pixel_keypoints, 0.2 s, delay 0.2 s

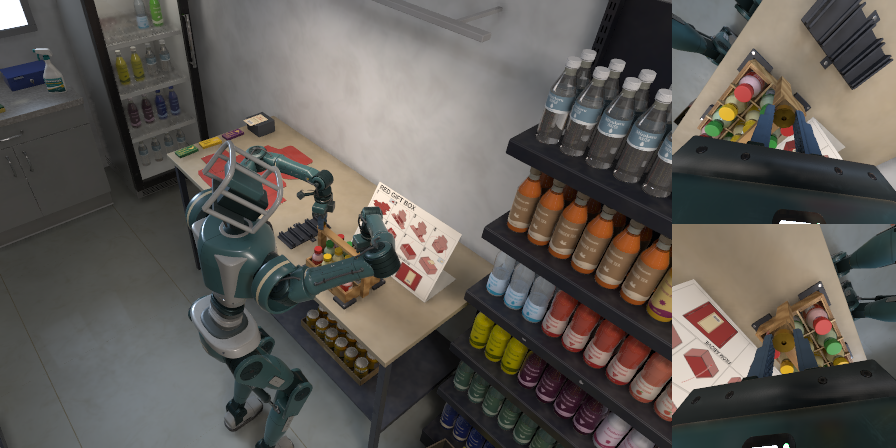R 114 131 1837, -3 76 65, -93 22 -29, 27. L -52 -1 1983, -2 76 65, 31 -61 73, 27. Base. Camera 2331, 3 -76 -65

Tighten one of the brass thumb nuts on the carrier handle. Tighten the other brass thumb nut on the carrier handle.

R533515500537549500523555499 L486462499488492501483505497 B500500500
